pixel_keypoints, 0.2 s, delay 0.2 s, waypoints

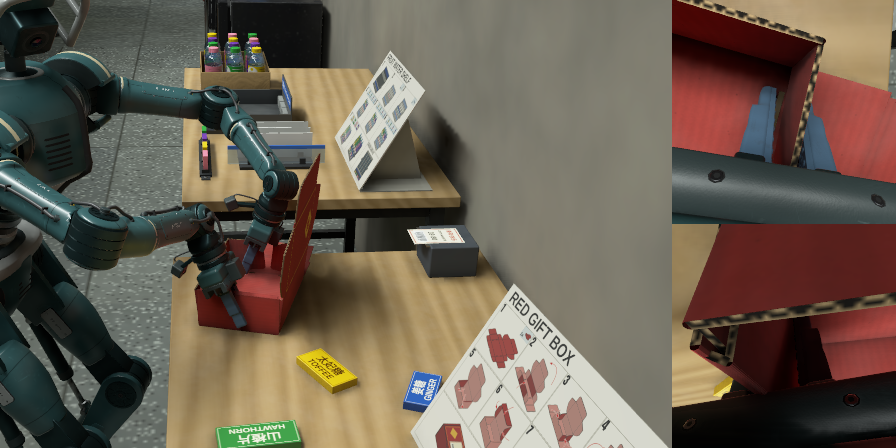R -183 182 1726, 41 89 21, 16 -30 94, 17. L -197 91 1955, -39 83 40, 11 -39 91, 14. Base. Camera 1682, 4 -91 -41

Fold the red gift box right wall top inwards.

R379571507403657506408648503 L429493500411556500408566500 B499500500
